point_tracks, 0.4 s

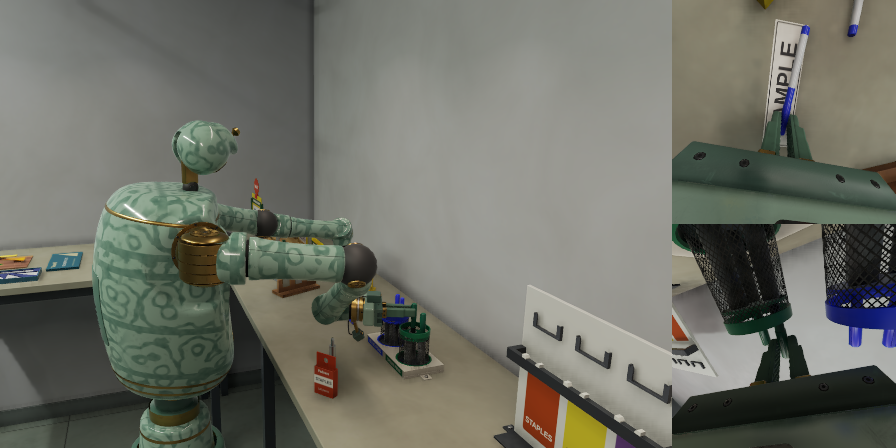R 191 223 1437, 100 3 -5, 5 -23 97, 13. L 30 232 1944, 5 100 -2, -96 5 -26, 10. Base. Camera 1540, 1 -97 -23
0: (362.6, 308.1, 1.443)
1: (409.8, 312.4, 1.422)
2: (408.8, 307.6, 1.453)
10: (341.9, 255.2, 1.946)
11: (339.6, 290.0, 1.940)
12: (347.9, 289.3, 1.948)
base: (0.000, 0.000, 0.000)

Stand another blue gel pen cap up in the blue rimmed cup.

0: (362.2, 313.8, 1.446)
1: (409.2, 317.9, 1.427)
2: (408.4, 313.5, 1.455)
10: (341.9, 255.3, 1.946)
11: (339.9, 290.1, 1.940)
12: (347.7, 289.5, 1.947)
